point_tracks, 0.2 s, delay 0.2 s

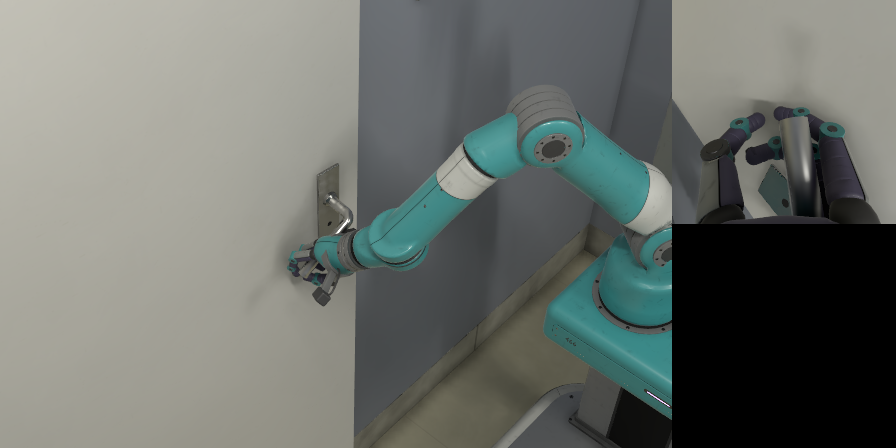R -59 67 1741, -65 20 73, -68 -57 -45, 0, tips 0 -26 122, 10 -2 117, -10 -23 88. Camera 2224, 0 -70 -72
0: (347.7, 252.2, 1.653)
1: (301.3, 269.4, 1.746)
2: (292.3, 262.2, 1.737)
3: (0.000, -0.026, 0.122)
4: (0.010, -0.002, 0.117)
5: (-0.010, -0.023, 0.088)

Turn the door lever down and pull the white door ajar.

0: (362.7, 264.0, 1.613)
1: (312.7, 287.5, 1.700)
2: (304.8, 277.6, 1.694)
3: (0.000, -0.025, 0.122)
5: (-0.010, -0.024, 0.087)
